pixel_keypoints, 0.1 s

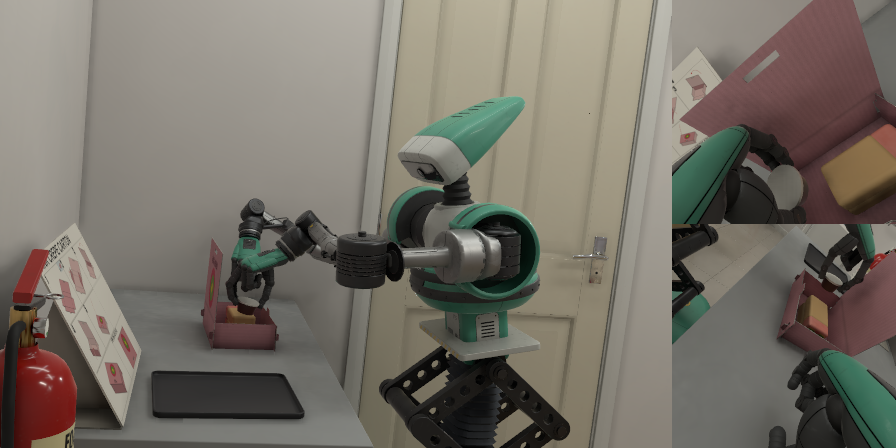R -230 174 2099, -11 98 16, 8 17 -98, 27, tips 16 17 106, 16 76 108, 6 43 75, -10 40 66, -22 39 60. L -201 175 1779, -23 97 9, 94 19 29, 41, tips 15 -16 124, 24 -71 125, 6 -74 125, -10 -42 57, -22 -41 52. Base. Camera 498, 10 -99 -11

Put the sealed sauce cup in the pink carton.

R418530500414593498414598502t500500501i500500500m500500500r500500500l500500500 L417560501419638501399635504t500492499i499503499m500505499r500500500l500500500
